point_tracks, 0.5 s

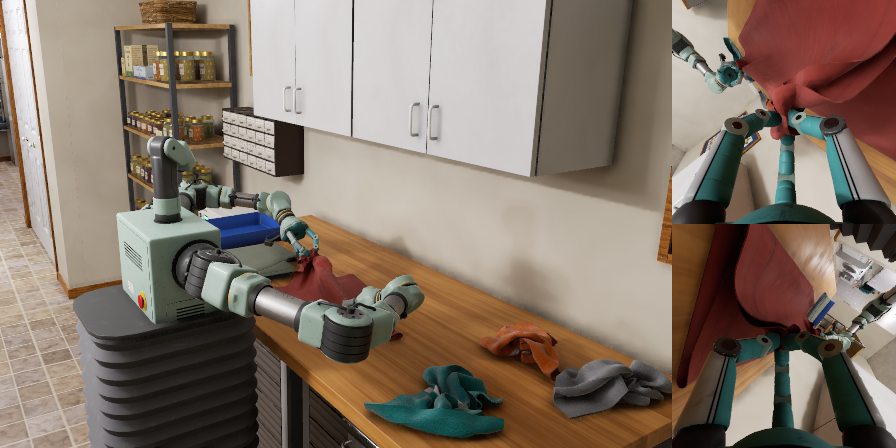R 43 230 1650, -48 28 83, -27 -95 16, 3, tips 0 -12 143, 7 3 143, -8 2 144. L -85 94 1971, 47 67 -57, -27 73 63, 5, tips 0 8 145, 7 -8 145, -13 -2 144. Base. Camera 765, 1 -96 -28
0: (375.9, 303.1, 1.550)
1: (352.5, 315.2, 1.648)
2: (350.2, 306.8, 1.651)
3: (0.000, -0.012, 0.143)
4: (0.007, 0.003, 0.143)
5: (-0.008, 0.002, 0.144)
10: (291.1, 227.1, 2.040)
11: (306.8, 255.9, 1.979)
12: (308.8, 250.2, 1.963)
13: (0.000, 0.008, 0.145)
14: (0.007, -0.008, 0.145)
15: (-0.013, -0.002, 0.144)
base: (0.000, 0.000, 0.000)

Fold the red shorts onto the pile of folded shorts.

0: (393.8, 311.5, 1.587)
1: (371.0, 326.1, 1.684)
2: (366.8, 311.4, 1.690)
3: (0.000, 0.007, 0.130)
4: (-0.020, -0.012, 0.120)
5: (0.021, -0.012, 0.120)
10: (314.5, 243.2, 2.103)
11: (329.7, 273.8, 2.050)
12: (333.5, 264.5, 2.022)
13: (0.000, -0.016, 0.128)
14: (-0.022, 0.013, 0.118)
15: (0.017, 0.010, 0.121)
